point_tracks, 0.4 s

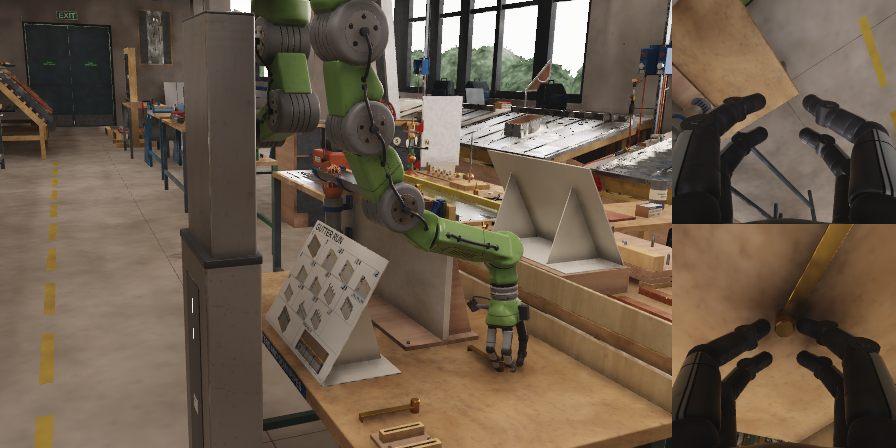R 386 308 1456, 9 99 14, 61 -17 77, 23, tips 18 -20 147, 18 20 147, -18 20 147, -18 -20 147. L -329 -145 1929, -2 98 22, -98 -7 21, 33, tips 19 24 146, 18 -25 147, -18 -24 147, -18 24 147. Base. Camera 647, 2 -97 -22
0: (504.2, 308.9, 1.438)
1: (503.2, 363.9, 1.439)
2: (511.1, 357.5, 1.472)
3: (0.018, -0.020, 0.147)
4: (0.018, 0.020, 0.147)
5: (-0.018, 0.020, 0.147)
6: (-0.018, -0.020, 0.147)
10: (223.5, 133.3, 1.903)
11: (215.8, 173.5, 1.935)
12: (232.6, 174.4, 1.923)
13: (0.019, 0.024, 0.146)
14: (0.018, -0.025, 0.147)
15: (-0.018, -0.024, 0.147)
16: (-0.018, 0.024, 0.147)
base: (0.000, 0.000, 0.000)

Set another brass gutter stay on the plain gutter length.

0: (504.1, 308.8, 1.438)
1: (504.7, 362.6, 1.445)
2: (509.5, 358.7, 1.466)
3: (0.018, -0.011, 0.147)
4: (0.018, 0.010, 0.147)
5: (-0.018, 0.011, 0.147)
6: (-0.018, -0.012, 0.147)
10: (223.4, 133.3, 1.902)
11: (215.7, 173.5, 1.934)
12: (232.6, 174.5, 1.923)
14: (0.018, -0.026, 0.147)
15: (-0.018, -0.023, 0.146)
